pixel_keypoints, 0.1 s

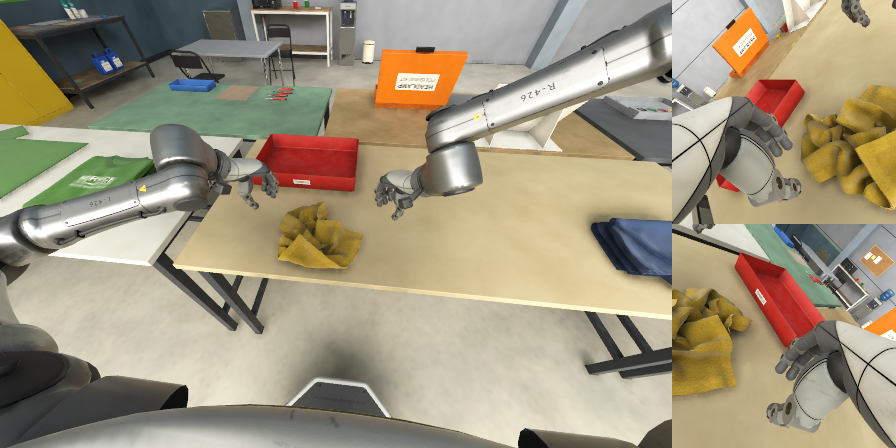R 141 -42 603, 1 59 81, -44 -72 53, 39, tips 14 23 134, 25 78 136, 6 79 135, -11 79 131. L -197 -69 606, 1 59 81, -59 66 -47, 38, tips 14 -24 135, 25 -78 136, 7 -78 135, -11 -78 132. Base. Head 6 49. Camera 591, 0 -66 -75

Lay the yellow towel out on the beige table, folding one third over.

R553430542552492528536469532t500500500i500500500m500500500r500500500 L422413513425477501442457510t500500500i500500500m500500500r500500500 B500500500
